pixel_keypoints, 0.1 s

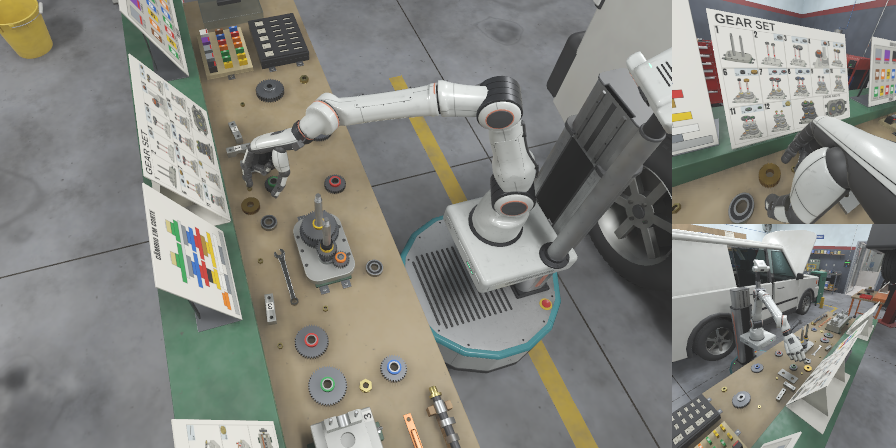R -206 -106 1421, -21 82 54, -90 -37 22, 37, tips 21 26 176, 22 107 178, 9 62 105, -14 57 94, -30 55 85. Base. Camera 2060, 1 -52 -85

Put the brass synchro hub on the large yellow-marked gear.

R432385500436449499416436500t500500500i500500500m500499499r500500500l500500500 B505519501
